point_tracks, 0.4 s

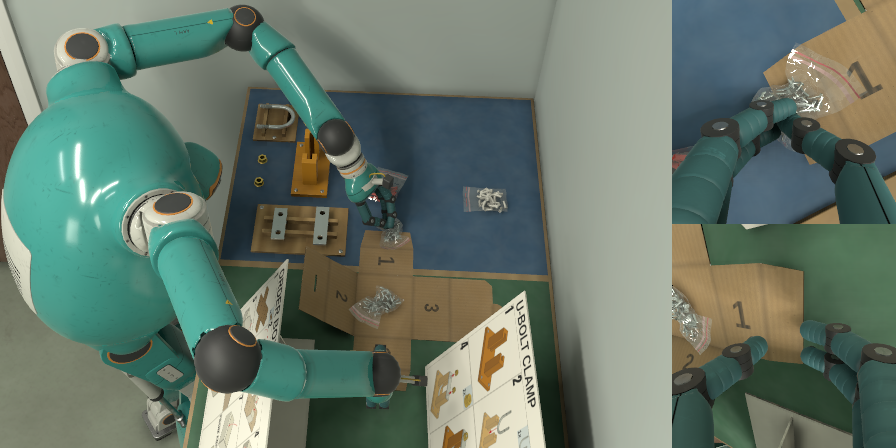R 80 285 1706, 5 19 98, -6 98 -19, 25, tips 0 -22 145, 12 20 147, -12 21 147. L 105 -5 1965, 45 72 53, -55 69 -47, 0, tips 0 4 145, 12 1 146, -12 -9 148. Base. Camera 1557, 0 -63 -78
0: (377.9, 375.2, 1.589)
1: (378.8, 364.9, 1.711)
2: (377.6, 389.7, 1.702)
3: (0.000, -0.022, 0.145)
4: (0.012, 0.020, 0.147)
5: (-0.012, 0.021, 0.147)
10: (359.9, 178.8, 1.901)
11: (382.0, 223.9, 1.960)
12: (387.0, 217.4, 1.969)
13: (0.000, 0.004, 0.145)
14: (0.012, 0.001, 0.146)
15: (-0.012, -0.009, 0.148)
base: (0.000, 0.000, 0.000)

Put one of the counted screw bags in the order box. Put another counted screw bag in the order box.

0: (377.9, 375.1, 1.589)
1: (378.8, 364.8, 1.711)
2: (377.6, 389.7, 1.702)
5: (-0.012, 0.021, 0.146)
10: (359.0, 176.9, 1.856)
11: (381.6, 223.2, 1.915)
12: (386.7, 216.6, 1.924)
13: (0.000, -0.013, 0.137)
14: (0.012, 0.012, 0.140)
15: (-0.012, 0.008, 0.141)
